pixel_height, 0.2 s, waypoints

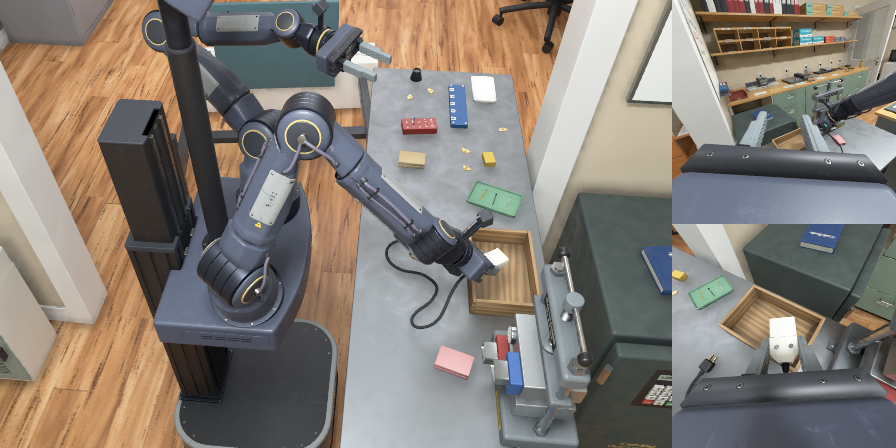R 317 1005 808, 63 70 33, 49 -3 -87, 37. L 89 724 1101, 83 7 -55, -55 18 -81, 48. Base. Camera 1148, 0 74 67, 100 0 0

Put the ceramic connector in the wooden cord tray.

R505231151501468502463 L400105367485477520500 B500500500
